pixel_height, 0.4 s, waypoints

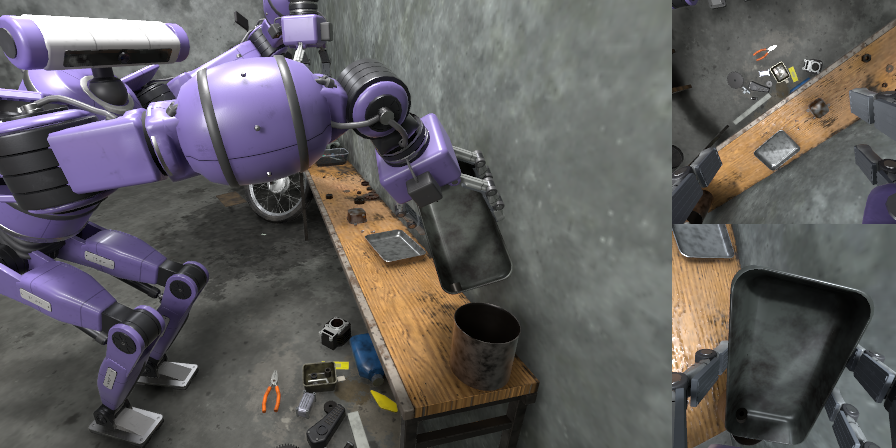R 173 231 517, 55 74 39, 83 -50 -24, 101. L -68 90 921, 0 100 0, 22 0 98, 128. Camera 459, -2 43 90, 100 4 0

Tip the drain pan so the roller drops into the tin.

R471212237516510483491 L308094368
